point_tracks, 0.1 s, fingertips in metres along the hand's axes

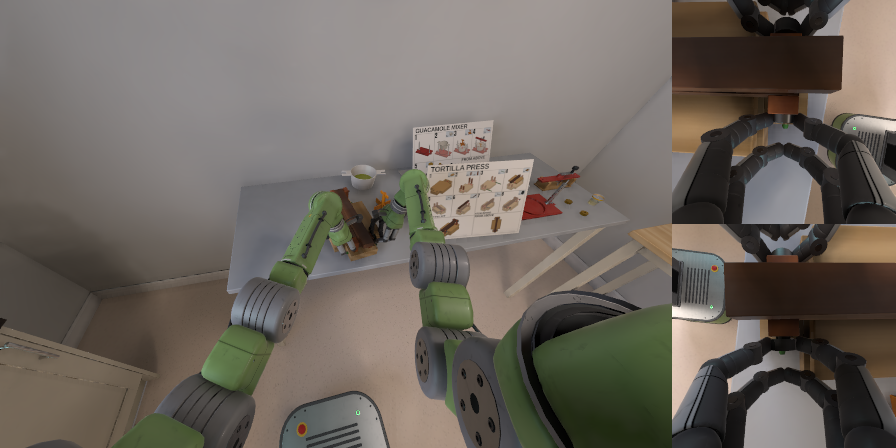R 160 49 853, -32 67 67, -33 -74 59, 19, tips 18 -18 146, 18 17 145, -18 5 141, -18 -5 140. L 38 80 824, 27 52 81, 33 74 -59, 18, tips 18 16 146, 18 -18 146, -18 -6 142, -18 6 142. Base. Camera 730, 0 -67 -74
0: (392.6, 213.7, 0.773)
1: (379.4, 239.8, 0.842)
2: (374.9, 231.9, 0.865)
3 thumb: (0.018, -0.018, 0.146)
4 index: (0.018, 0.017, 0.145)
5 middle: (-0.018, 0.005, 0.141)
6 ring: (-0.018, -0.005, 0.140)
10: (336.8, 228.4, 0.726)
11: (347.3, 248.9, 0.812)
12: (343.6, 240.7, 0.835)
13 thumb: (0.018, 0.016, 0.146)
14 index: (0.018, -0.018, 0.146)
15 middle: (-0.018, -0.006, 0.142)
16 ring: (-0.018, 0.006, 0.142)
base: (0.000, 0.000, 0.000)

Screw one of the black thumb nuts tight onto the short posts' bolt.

0: (391.7, 211.9, 0.776)
1: (378.8, 237.7, 0.845)
2: (376.0, 233.1, 0.860)
3 thumb: (0.018, 0.007, 0.134)
4 index: (0.018, -0.017, 0.129)
5 middle: (-0.018, -0.014, 0.131)
6 ring: (-0.018, 0.014, 0.131)
10: (336.7, 228.4, 0.726)
11: (346.6, 247.3, 0.816)
12: (344.2, 242.2, 0.830)
13 thumb: (0.018, 0.003, 0.142)
14 index: (0.019, 0.000, 0.138)
15 middle: (-0.018, 0.001, 0.139)
16 ring: (-0.018, -0.001, 0.139)
